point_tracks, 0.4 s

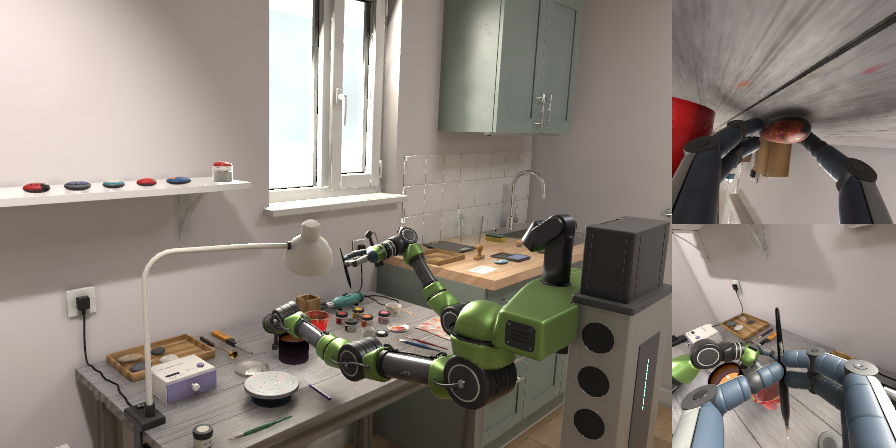R 28 137 1940, -95 29 12, 8 -17 98, 0, tips 0 -9 129, 12 7 131, -12 7 131. L -172 385 1958, 22 43 87, -97 0 25, 40, tips 0 25 148, 12 -30 148, -12 -33 146. Camera 1490, 2 -99 -17
0: (376.0, 252.4, 1.925)
1: (342.8, 262.9, 1.930)
2: (343.1, 261.6, 1.949)
3: (0.000, -0.009, 0.129)
4: (0.012, 0.007, 0.131)
5: (-0.012, 0.007, 0.131)
10: (275.2, 323.1, 1.854)
11: (278.0, 332.2, 1.966)
12: (294.1, 333.0, 1.951)
13: (0.000, 0.025, 0.148)
14: (0.012, -0.030, 0.148)
15: (-0.012, -0.033, 0.146)

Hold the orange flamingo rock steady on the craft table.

0: (375.8, 252.4, 1.925)
1: (342.6, 263.0, 1.929)
2: (342.9, 261.6, 1.949)
3: (0.000, -0.002, 0.125)
4: (0.012, 0.000, 0.126)
5: (-0.012, 0.001, 0.128)
10: (268.8, 324.1, 1.835)
11: (273.5, 334.4, 1.944)
12: (285.6, 334.9, 1.934)
13: (0.000, 0.022, 0.147)
14: (0.012, -0.025, 0.147)
